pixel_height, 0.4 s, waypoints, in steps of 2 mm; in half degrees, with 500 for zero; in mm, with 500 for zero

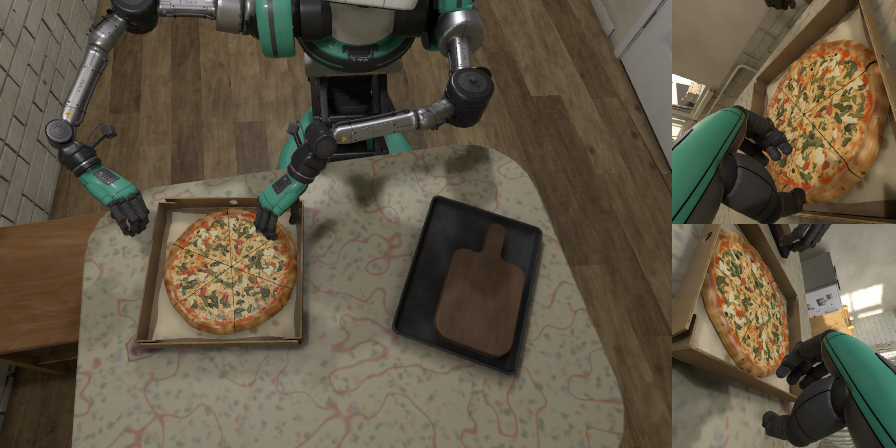R -441 893 419, 0 85 -53, 93 -19 -31, 38, tips 15 21 125, 21 73 126, 4 74 125, -13 75 122, -28 76 109. L -110 890 418, 6 94 -33, 90 10 43, 38, tips 15 -20 124, 21 -72 125, 4 -74 125, -13 -75 122, -28 -74 109. Camera 1725, 1 90 43, 100 -1 0

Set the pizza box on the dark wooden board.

R140229413474480509496t500501500i500497499m500497500r500497500l500498500 L292257417484532495491t500491499i500506499m500502500r500503500l500500500
